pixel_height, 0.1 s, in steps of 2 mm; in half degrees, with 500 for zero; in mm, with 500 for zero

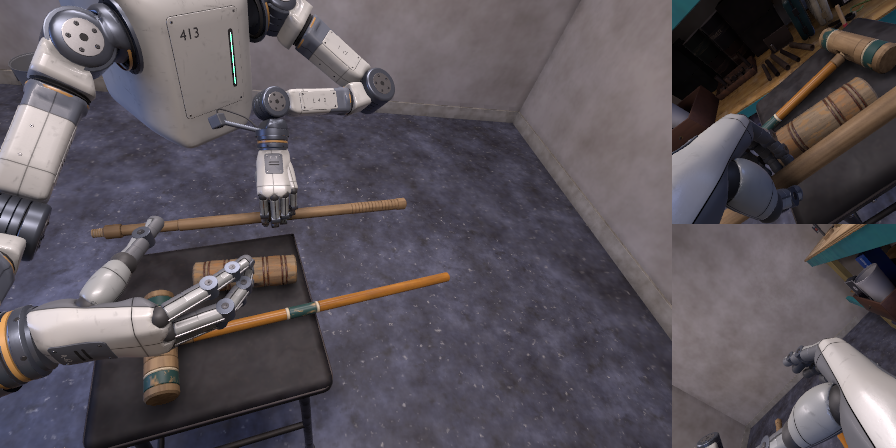R -106 288 218, 41 1 91, 91 0 -41, 94, tips 15 -8 124, 21 102 125, 4 101 125, -12 102 122, -27 99 105. L -79 543 511, -1 100 -6, -21 6 98, 21, tips 15 -28 125, 21 -64 126, 3 -64 125, -12 -64 121, -28 -61 110. Camera 1245, 9 73 68, 99 -12 0

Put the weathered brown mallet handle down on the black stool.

R194248479500500500501t500500500i500499500m500500500r500500500l500502499 L256218348499501500485t501470489i500518494m501508497r500504499l500500500
